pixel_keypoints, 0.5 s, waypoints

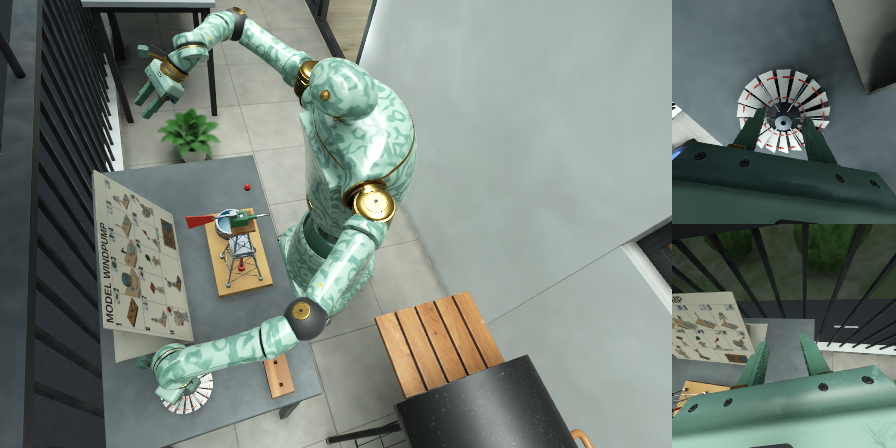R -520 -314 1065, -72 64 27, -55 -76 34, 43. L -381 407 1000, -20 52 83, 46 -70 55, 52. Base. Camera 1144, 20 -52 -83

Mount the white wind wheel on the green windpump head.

R335276500 L344723499352732485347743514 B500500500
